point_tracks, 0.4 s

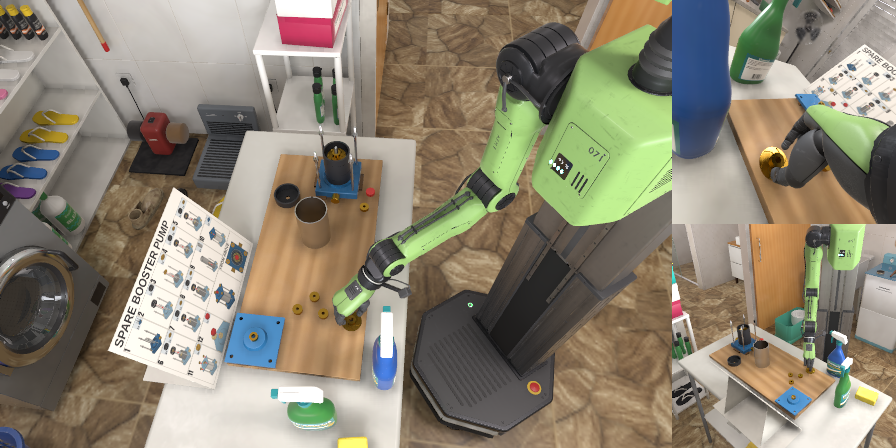R 39 238 1177, 3 56 83, -88 41 -25, 19, tips 15 23 124, 15 70 125, 6 44 74, -10 40 66. Base. Camera 1169, -7 -54 -84
0: (350.4, 296.3, 1.078)
1: (356.9, 312.7, 1.182)
2: (343.6, 319.7, 1.172)
3: (0.015, 0.023, 0.124)
4: (0.015, 0.070, 0.125)
5: (0.006, 0.044, 0.074)
6: (-0.010, 0.040, 0.066)
base: (0.000, 0.000, 0.000)

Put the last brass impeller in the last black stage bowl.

0: (350.5, 298.2, 1.087)
1: (356.9, 314.3, 1.191)
2: (343.7, 321.2, 1.181)
3: (0.015, 0.025, 0.124)
4: (0.015, 0.069, 0.125)
5: (0.006, 0.043, 0.075)
6: (-0.010, 0.040, 0.067)
